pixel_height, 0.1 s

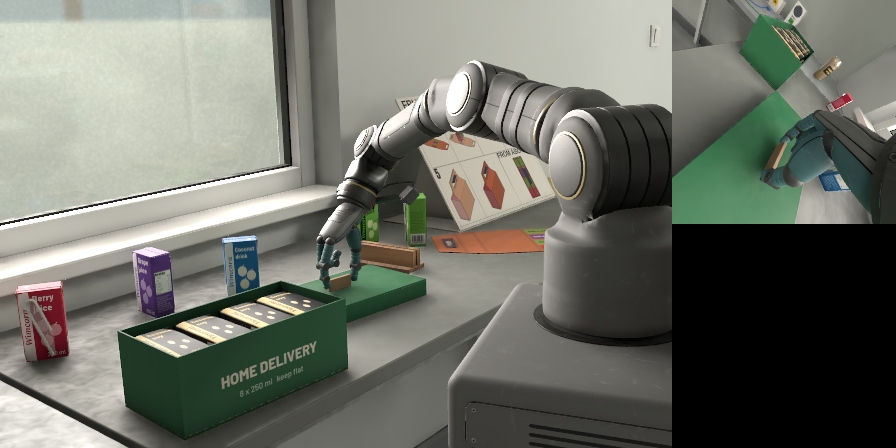R -9 363 1192, 0 100 0, -74 0 -67, 28, tips 13 11 105, 12 66 105, 5 37 62. Base. Camera 408, -1 23 97, 100 4 0

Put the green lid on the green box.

R339277046500500500485t500504500i501496500m500500499 B500500500
